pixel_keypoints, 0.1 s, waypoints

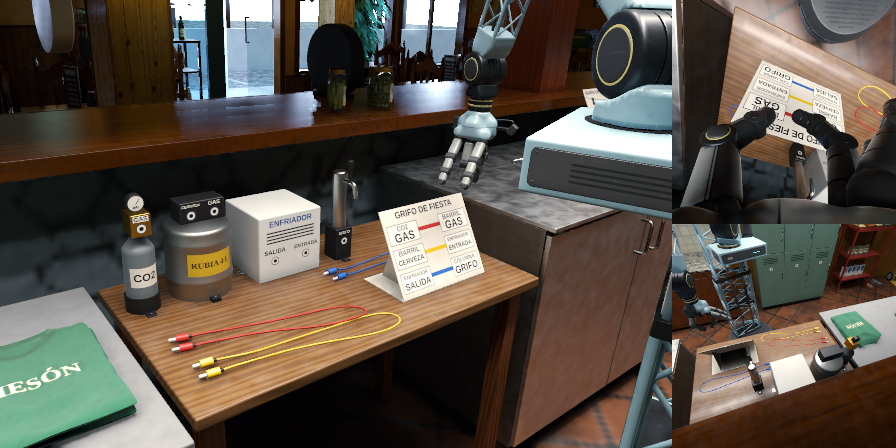R 359 -126 1514, -3 93 36, -55 28 -78, 21, tips 0 -24 176, 30 124 157, 0 21 178, -30 124 157. Base. Camera 716, 3 -93 -36

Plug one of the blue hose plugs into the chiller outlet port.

R622349453620416457612422452t500500500i500501500m500500500r500501500 B501500500
